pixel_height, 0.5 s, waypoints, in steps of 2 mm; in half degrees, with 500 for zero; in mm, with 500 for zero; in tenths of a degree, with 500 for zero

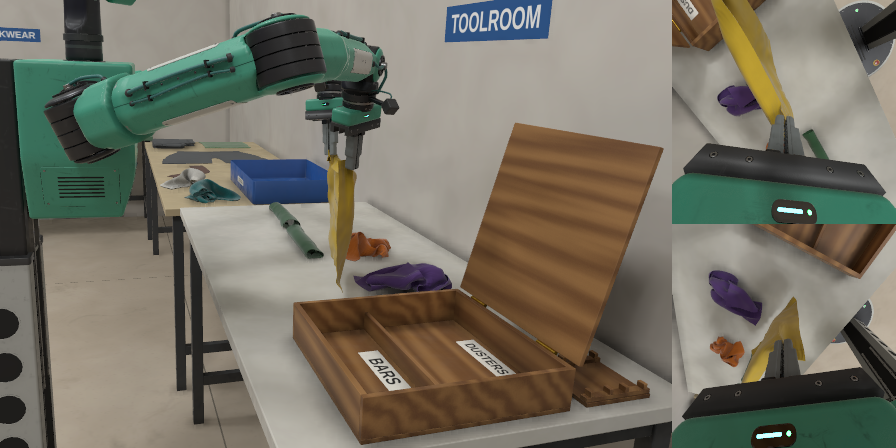R 42 202 1345, -4 98 18, -62 11 -78, 2. L -5 202 1538, 5 98 -18, -91 12 41, 3. Base. Camera 1378, 1 24 97, 100 -4 0

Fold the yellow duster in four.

R343174575498487488503 L322160575507514491502 B500500500
